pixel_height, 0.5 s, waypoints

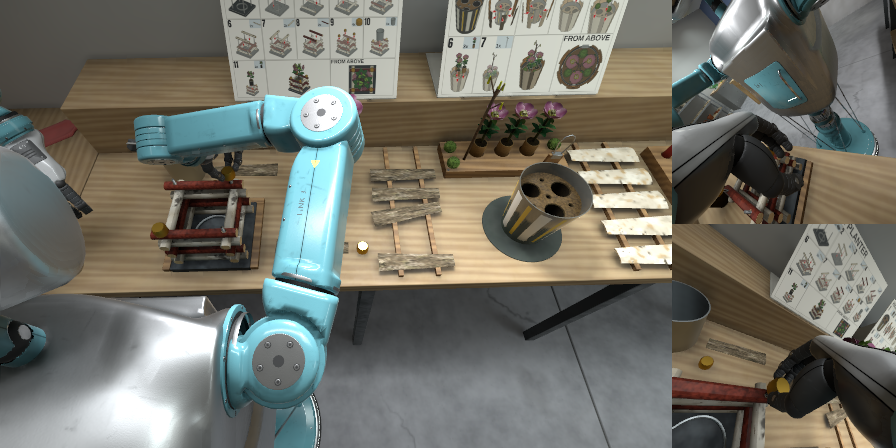R -248 603 498, 0 100 0, 48 0 88, 19, tips 16 30 124, 24 63 125, 6 66 125. L -510 553 380, -1 100 0, -75 0 66, 36, tips 15 -22 124, 24 -72 126, 6 -72 125. Base. Camera 787, 0 86 51, 100 1 0

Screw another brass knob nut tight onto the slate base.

R227174171500500500485t502526490i498489496m500487495 L073202233t500501501i500500499m500500500 B500500500
